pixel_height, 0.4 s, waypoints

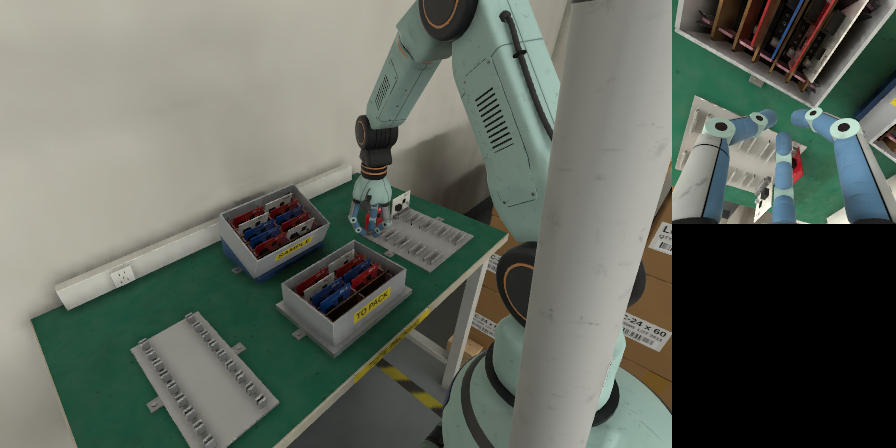R 79 513 764, -1 100 -2, -71 0 71, 19, tips 0 -17 146, 15 9 146, -15 9 146. Base. Camera 627, -1 54 84, 100 1 0

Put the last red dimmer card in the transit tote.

R374198111502502498501t500500501i499500500m501500500 B500500500
